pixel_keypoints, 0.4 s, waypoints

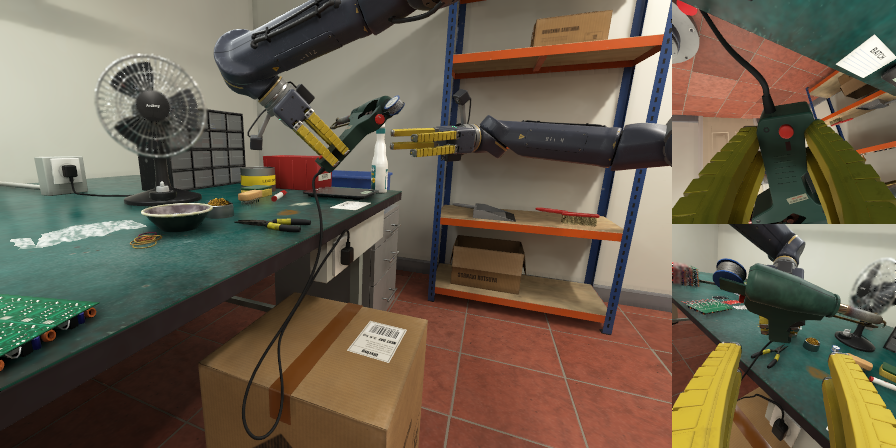R 147 -179 739, -96 12 -25, -28 -34 90, 81. L -2 -145 697, 68 59 44, -28 -34 90, 38. Camera 916, 1 -97 -23

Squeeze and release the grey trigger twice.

R610375499572383503553373494 L456332502496392497501397508
